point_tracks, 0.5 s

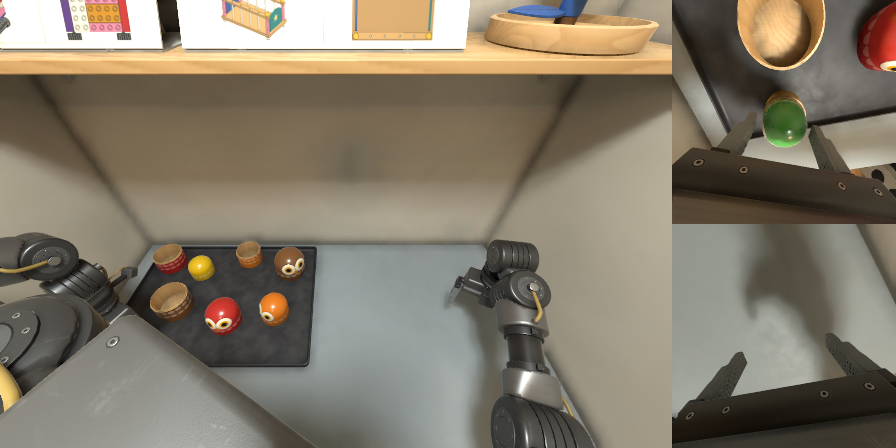R 371 223 693, 0 73 68, 88 33 -35, 110. L -510 267 652, 0 73 68, 90 29 -31, 73. Base. Head 29 43. Camera 738, 0 -73 -68
0: (493.0, 280.7, 0.612)
1: (449.2, 296.5, 0.716)
2: (501.2, 317.9, 0.671)
10: (102.3, 305.1, 0.570)
11: (144.1, 337.6, 0.638)
12: (119.6, 322.1, 0.667)
base: (0.000, 0.000, 0.000)
head: (0.498, 0.750)

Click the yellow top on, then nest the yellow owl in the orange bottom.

10: (130.8, 261.0, 0.623)
11: (168.1, 296.2, 0.689)
12: (141.7, 282.0, 0.721)
